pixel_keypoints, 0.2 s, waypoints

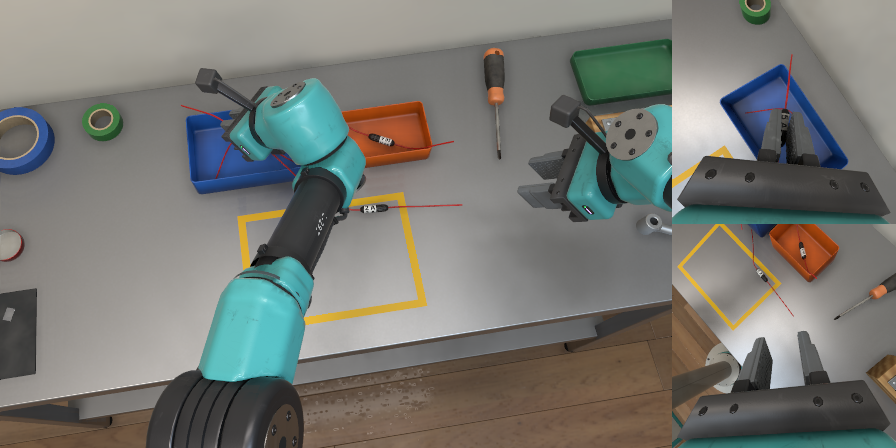R 262 -54 786, -55 3 83, 43 -85 32, 34. L -145 -146 906, -57 -9 82, 54 -79 29, 10. Camera 910, 0 -35 -94

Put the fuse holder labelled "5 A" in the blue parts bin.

R788421501694462500707410500 L441357522407353518399369522
